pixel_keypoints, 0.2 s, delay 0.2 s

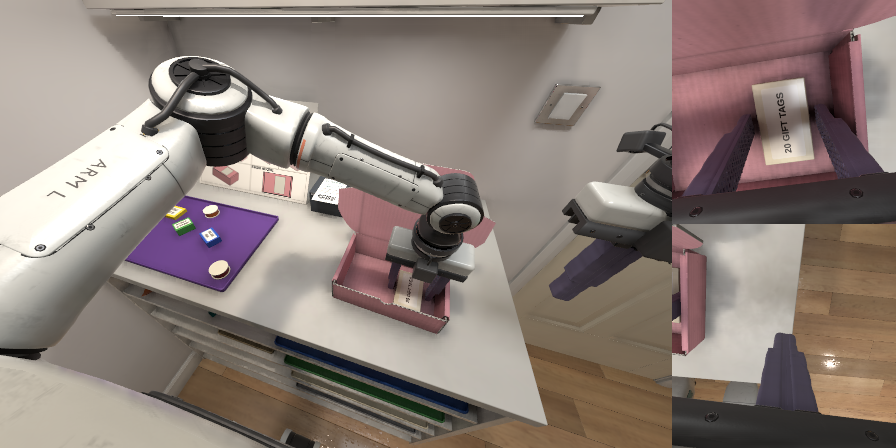R 346 99 341, 0 73 68, 94 24 -26, 0. L 161 138 486, 5 63 77, 93 25 -26, 68. Base. Head 17 43. Camera 452, 0 -73 -68

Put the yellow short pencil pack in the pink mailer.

L594528426 B500500500 E500500
